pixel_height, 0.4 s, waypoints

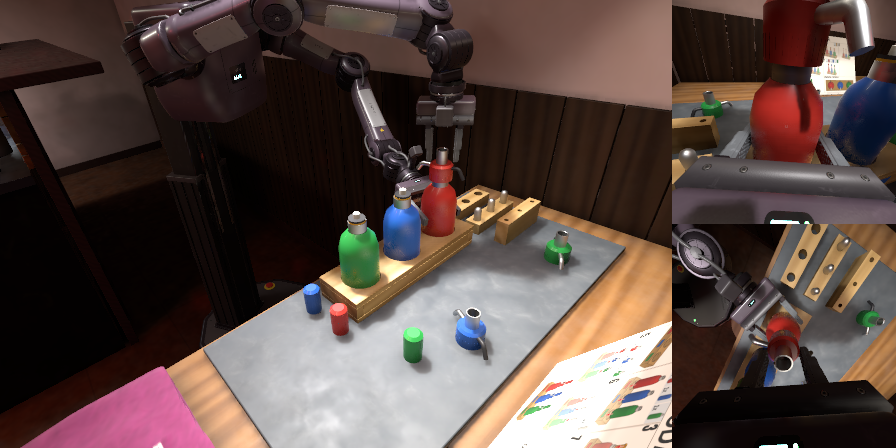R 202 335 784, 0 100 0, 96 0 -28, 44. L 204 482 778, 36 21 -91, -93 0 -37, 78. Base. Camera 585, -4 53 85, 100 8 0

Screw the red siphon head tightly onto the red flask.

R441154249500500500468 L439213104500500500483 B500500500
